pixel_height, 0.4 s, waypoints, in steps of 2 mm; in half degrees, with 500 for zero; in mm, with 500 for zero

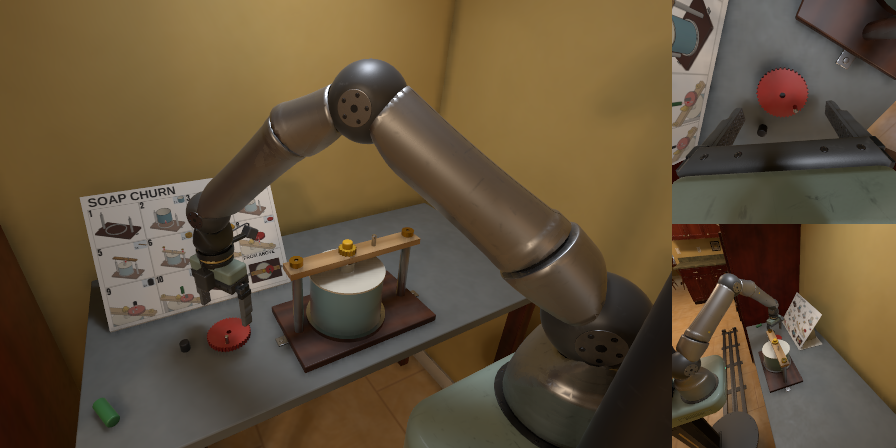R -224 520 594, 0 100 0, 85 -1 -53, 110. Camera 1401, 1 47 88, 100 -1 0

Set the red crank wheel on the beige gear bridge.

R228329408501502501500
